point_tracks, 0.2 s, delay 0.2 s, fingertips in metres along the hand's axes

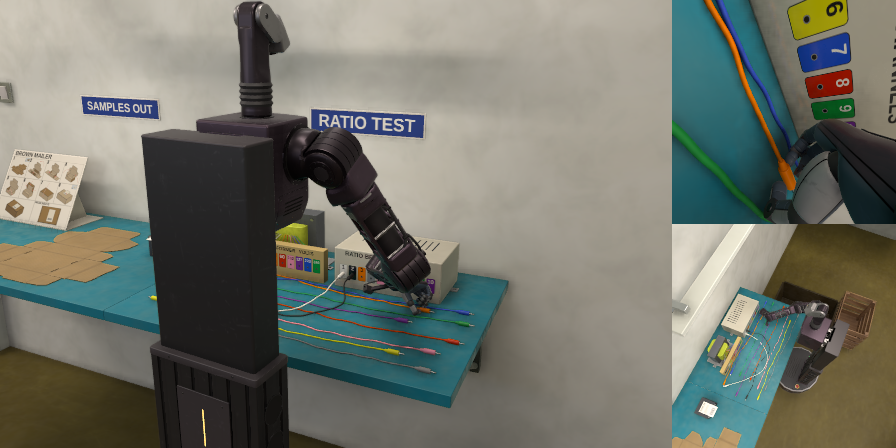R 240 244 1654, 47 88 -2, 51 -26 82, 10, tips 14 24 90, 14 56 91, 6 37 62, -8 34 55, -18 33 50. Base. Camera 724, 0 -95 -30
0: (401.6, 273.1, 1.656)
1: (420.0, 313.7, 1.642)
2: (424.2, 309.7, 1.666)
3 thumb: (0.014, 0.024, 0.090)
4 index: (0.014, 0.056, 0.091)
5 middle: (0.006, 0.037, 0.062)
6 ring: (-0.008, 0.034, 0.055)
7 little: (-0.018, 0.033, 0.050)
base: (0.000, 0.000, 0.000)

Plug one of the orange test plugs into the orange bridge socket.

0: (401.6, 274.0, 1.656)
1: (420.6, 314.0, 1.645)
2: (423.4, 311.3, 1.662)
3 thumb: (0.015, 0.034, 0.087)
4 index: (0.015, 0.047, 0.088)
5 middle: (0.006, 0.037, 0.059)
6 ring: (-0.008, 0.034, 0.053)
7 little: (-0.017, 0.033, 0.048)
